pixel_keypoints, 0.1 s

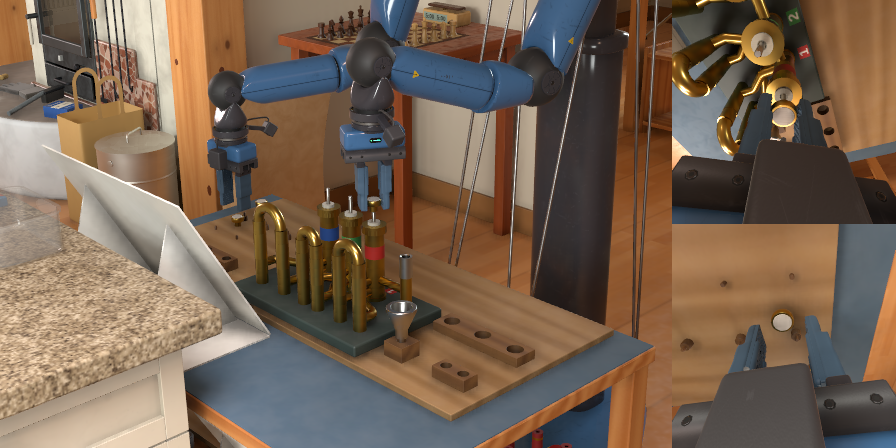R -198 -45 2195, 3 93 37, -71 -24 66, 41. L 60 -37 1769, 3 93 37, 99 -9 15, 24. Base. Camera 829, -3 -93 -37

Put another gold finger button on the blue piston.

R395377500 L535356500542465497530464503 B500500500
